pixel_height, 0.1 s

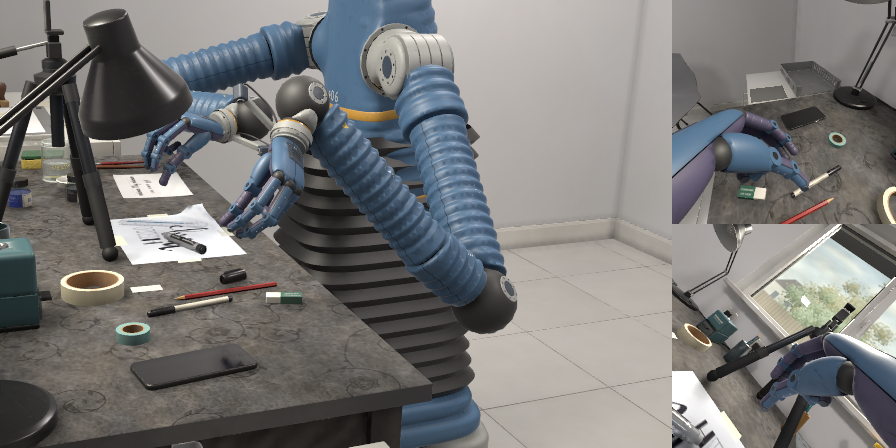R -305 409 1679, -56 67 -49, -44 -73 -52, 26, tips 15 21 145, 24 62 142, 6 62 142, -9 32 71. L -137 404 1355, -61 76 -25, -46 -8 88, 29, tips 15 -17 145, 24 -60 142, 6 -61 142, -9 -31 71. Camera 533, 1 28 96, 100 -4 0

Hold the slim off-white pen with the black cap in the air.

R160165137485493506501t500500500i500500500m500500500r500500500 L226232112508497485485t501483501i498509497m500509497r500500497
